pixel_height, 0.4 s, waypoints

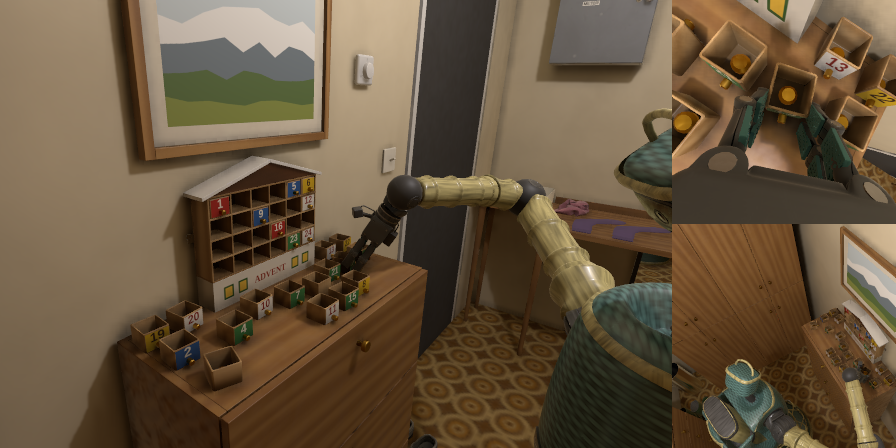R 69 436 1008, -46 87 17, 33 -1 94, 49. Camera 468, 1 32 95, 100 -3 0

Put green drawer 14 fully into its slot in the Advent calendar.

R355248066500500500488
